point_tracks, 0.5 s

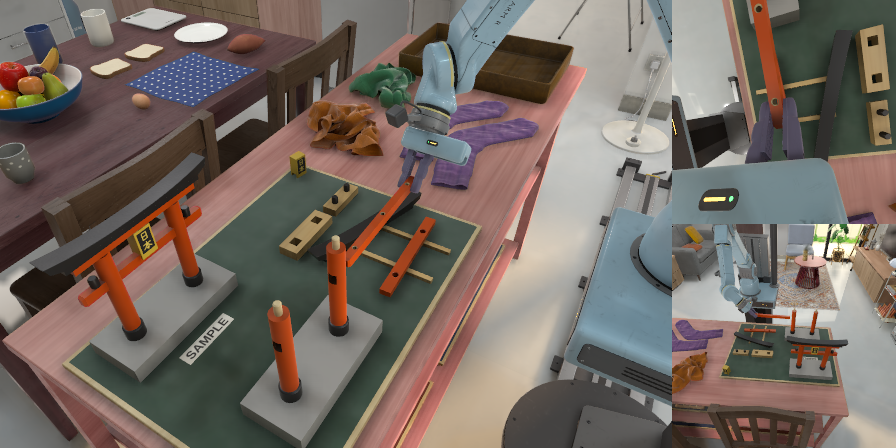R 116 -69 820, -33 94 9, -84 -34 42, 11. Base. Camera 660, -3 -75 -66
0: (431.3, 111.0, 0.809)
1: (414.5, 184.1, 0.814)
2: (397.4, 178.4, 0.827)
base: (0.000, 0.000, 0.000)

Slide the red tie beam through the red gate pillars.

0: (424.7, 117.4, 0.794)
1: (405.0, 191.0, 0.801)
2: (393.8, 187.2, 0.810)
